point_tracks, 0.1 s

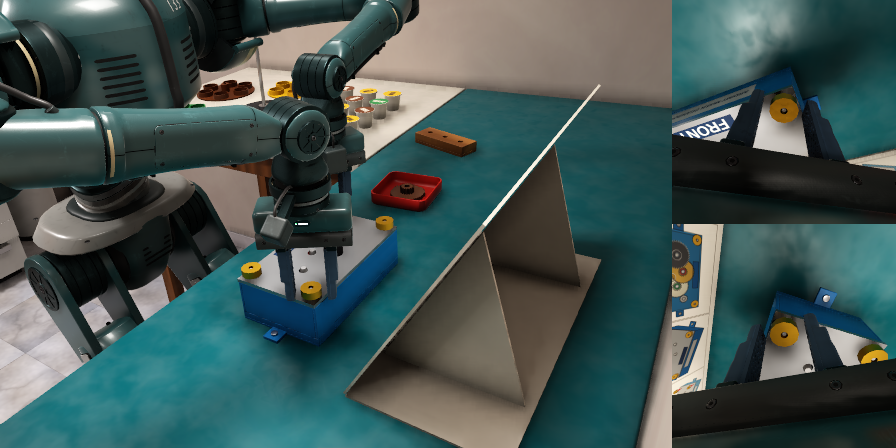R -31 80 700, 6 87 49, -100 4 5, 40. L -9 -25 888, 7 87 48, 92 -24 31, 40. Base. Camera 487, -7 -87 -49
0: (301.3, 202.0, 0.641)
1: (334.2, 286.2, 0.699)
2: (286.1, 288.1, 0.702)
10: (323.3, 135.4, 0.830)
11: (346.4, 202.8, 0.897)
12: (311.3, 211.8, 0.878)
base: (0.000, 0.000, 0.000)

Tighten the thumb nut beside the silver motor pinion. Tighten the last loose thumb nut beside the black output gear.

0: (301.1, 199.6, 0.640)
1: (334.0, 282.6, 0.700)
2: (285.7, 287.8, 0.697)
10: (322.9, 131.5, 0.827)
11: (345.9, 199.3, 0.895)
12: (311.2, 208.6, 0.875)
